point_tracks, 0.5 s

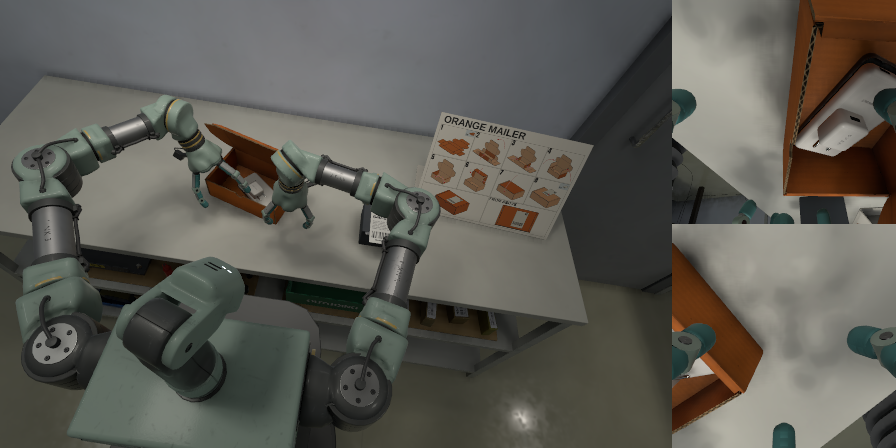R -128 -29 1035, -15 44 88, -5 89 -45, 96, tips 0 -59 147, 48 28 147, -47 27 147. L -304 -103 1056, 31 63 71, -12 -71 69, 129, tips 0 73 147, 63 -36 148, -62 -36 148. Base. Camera 1754, 9 -54 -84
0: (289.7, 189.2, 0.929)
1: (290.1, 193.9, 1.062)
2: (285.6, 231.7, 1.009)
3: (0.000, -0.059, 0.147)
4: (0.048, 0.028, 0.147)
5: (-0.047, 0.027, 0.147)
10: (200.6, 152.7, 0.971)
11: (227.0, 169.2, 1.108)
12: (222.9, 204.2, 1.005)
13: (0.000, 0.073, 0.147)
14: (0.063, -0.036, 0.148)
15: (-0.062, -0.036, 0.148)
base: (0.000, 0.000, 0.000)

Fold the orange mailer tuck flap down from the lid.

0: (262.2, 179.9, 0.918)
1: (271.4, 194.0, 1.050)
2: (256.8, 228.4, 0.978)
3: (0.000, -0.058, 0.146)
4: (0.051, 0.029, 0.147)
5: (-0.051, 0.029, 0.147)
10: (195.4, 151.8, 0.964)
11: (220.0, 171.3, 1.096)
12: (189.4, 201.8, 1.015)
13: (0.000, 0.064, 0.147)
14: (0.056, -0.032, 0.147)
15: (-0.056, -0.032, 0.147)
base: (0.000, 0.000, 0.001)
